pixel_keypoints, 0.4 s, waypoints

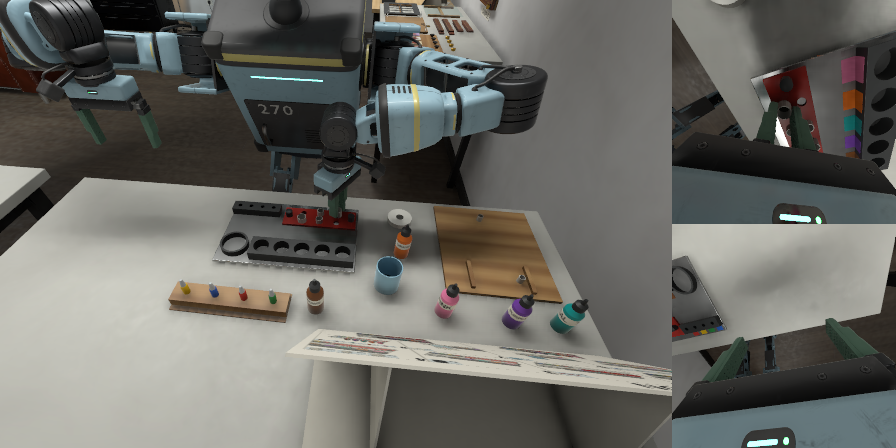R -430 -175 660, -1 70 71, -100 -8 6, 110. L 3 -36 750, -2 71 71, -58 57 -58, 18. Base. Camera 543, 2 -70 -71

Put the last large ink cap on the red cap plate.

R262283500 L501415506495487502506470509
